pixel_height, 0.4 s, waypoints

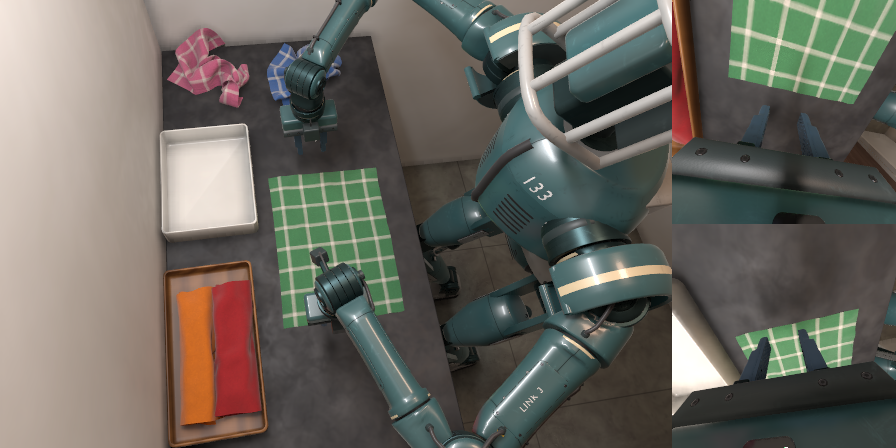R 4 971 631, 7 100 -5, 98 -6 16, 40. L 59 970 249, 5 100 3, 99 -5 16, 40. Camera 1063, 5 91 42, 100 -6 0

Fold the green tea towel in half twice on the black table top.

R321166045506500506500 L341308046496501504500
